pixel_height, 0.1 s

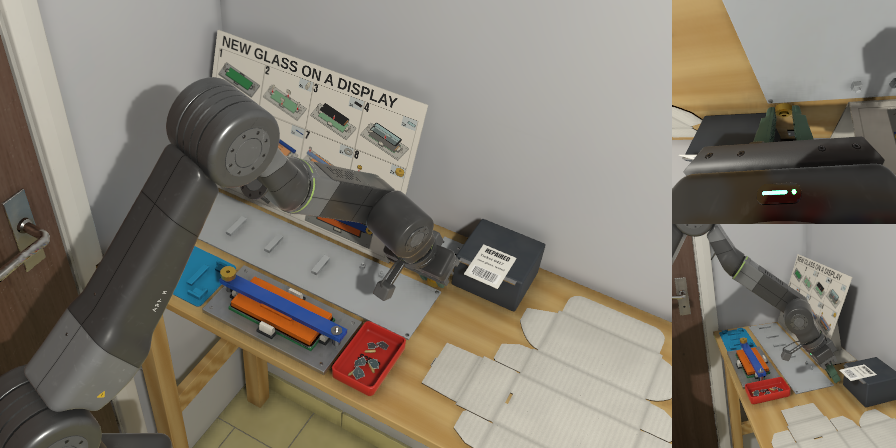R 191 1035 946, 34 88 34, -81 8 58, 23. Camera 1051, 2 69 72, 100 -2 0

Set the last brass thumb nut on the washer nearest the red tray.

R432274021501501502477
